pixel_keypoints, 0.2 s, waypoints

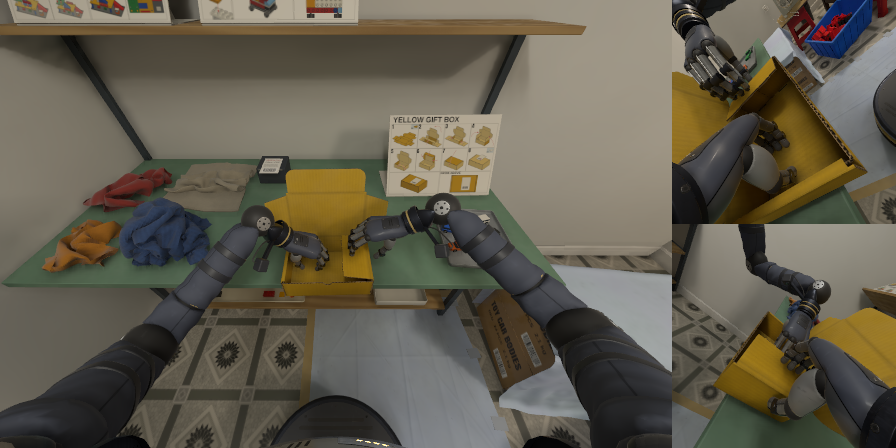R 81 79 609, -31 63 72, -95 -20 -23, 55, tips 14 13 125, 21 85 125, 4 81 125, -12 81 121, -28 84 110. L -76 125 661, -1 63 78, -100 1 -2, 31, tips 14 -24 124, 20 -68 124, 4 -71 125, -12 -73 121, -28 -75 110. Base. Head 0 46. Camera 576, 0 -70 -71

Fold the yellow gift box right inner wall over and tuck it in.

R550507529541550525515541520t501500500i500498501m500501500r500500500l500500500 L470534524463566519482567521t501501501i500496502m500500500r500500501l500500500 B500500500
